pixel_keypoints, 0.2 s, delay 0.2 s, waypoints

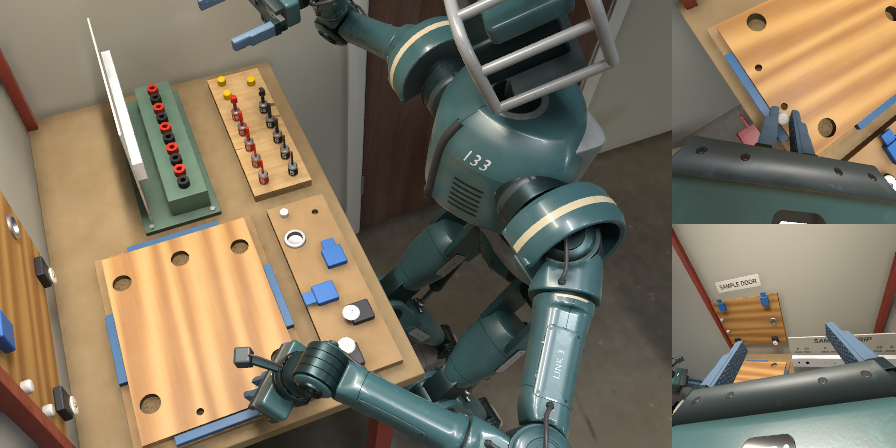R -189 -335 1122, -84 48 -27, -55 -69 47, 110. L -126 263 1074, -51 32 80, 40 -73 55, 16. Base. Camera 1079, 0 -60 -80

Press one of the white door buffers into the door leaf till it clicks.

R447157500 L444726513415733508410749516 B500500500
